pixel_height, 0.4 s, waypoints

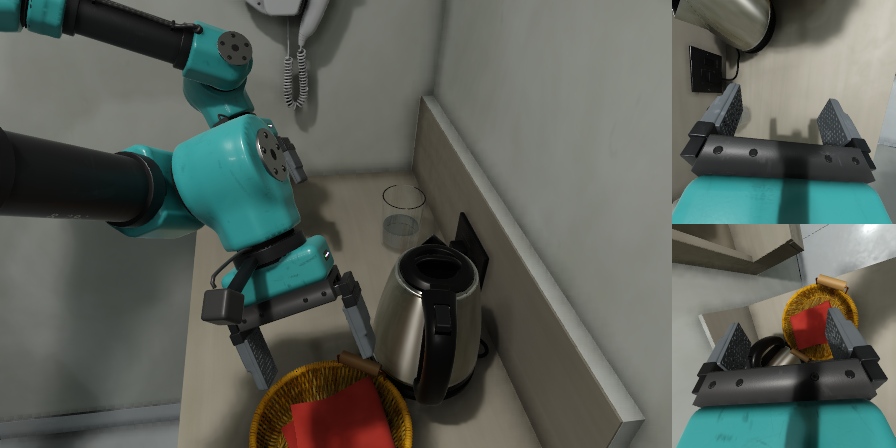R -13 418 339, 38 80 -46, -91 41 -5, 94. L -93 484 710, 47 71 -52, -85 52 -6, 94. Camera 667, 1 61 79, 100 -2 0

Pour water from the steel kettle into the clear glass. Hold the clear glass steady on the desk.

R328363221481472495500 L296202152477473494500
